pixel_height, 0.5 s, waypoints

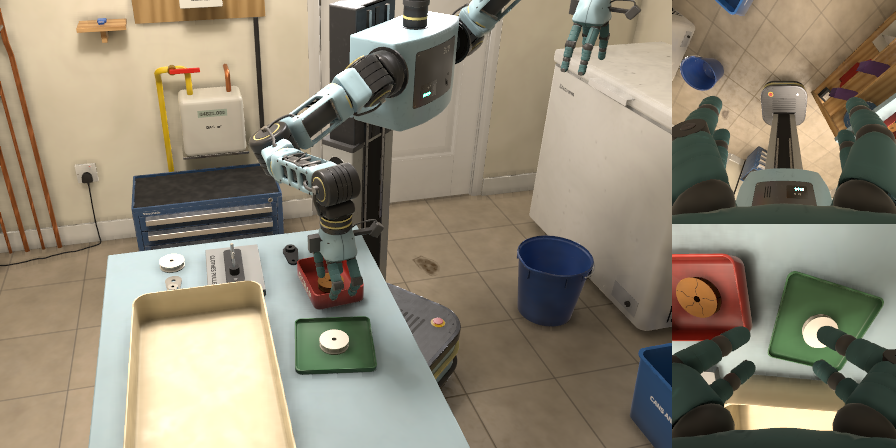R 1 760 1035, 1 100 2, 33 1 -94, 56, tips 19 -36 119, 19 36 118, -19 36 118, -19 -36 119. L 539 438 1421, 0 100 0, -59 0 -81, 112, tips 19 66 131, 19 -66 131, -19 -66 131, -19 66 131. Base. Camera 859, 0 52 86, 100 0 0

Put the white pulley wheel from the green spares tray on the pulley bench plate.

R338322059498500501501t500500499i500500500m500500500r500500499 L583059421500500500500 B500500500
